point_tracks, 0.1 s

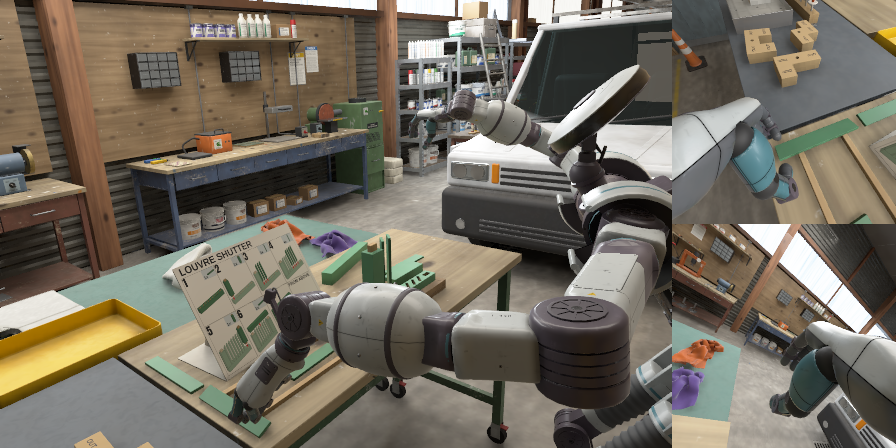R 331 -336 1971, -21 72 66, -50 -66 56, 57, tips 22 19 153, 29 96 155, 6 97 155. L -146 362 1013, -1 64 77, 65 -58 49, 29, tips 24 -24 133, 24 -92 135, 9 -54 93. Base. Camera 708, -6 -95 -30
0: (428.5, 112.2, 1.891)
1: (424.2, 143.9, 1.949)
2: (412.7, 132.9, 1.992)
3: (0.022, 0.019, 0.153)
4: (0.029, 0.096, 0.155)
5: (0.006, 0.097, 0.155)
10: (257.1, 376.3, 0.921)
11: (272.1, 391.3, 1.025)
12: (254.9, 409.3, 1.001)
13: (0.024, -0.024, 0.133)
14: (0.024, -0.092, 0.135)
15: (0.009, -0.054, 0.093)
base: (0.000, 0.000, 0.000)

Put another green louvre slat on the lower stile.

0: (428.4, 112.2, 1.891)
1: (424.2, 143.9, 1.950)
2: (412.7, 132.9, 1.993)
5: (0.006, 0.096, 0.155)
10: (255.7, 394.5, 0.907)
11: (267.2, 406.4, 1.013)
12: (250.6, 425.8, 0.987)
15: (0.009, -0.055, 0.092)
